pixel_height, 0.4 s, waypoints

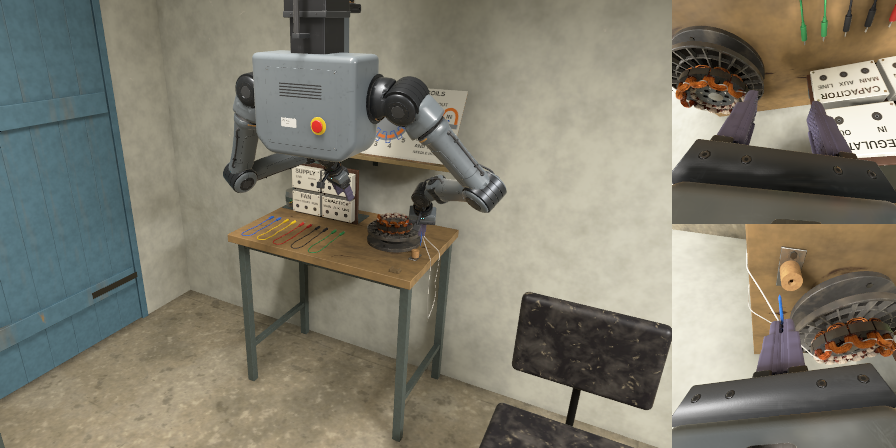R 323 757 1798, 10 87 49, -98 0 19, 3. L 35 666 1966, 32 87 39, -61 -13 78, 60. Base. Camera 869, 0 37 93, 100 0 0

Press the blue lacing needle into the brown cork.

R416232101500500500497 B500500500
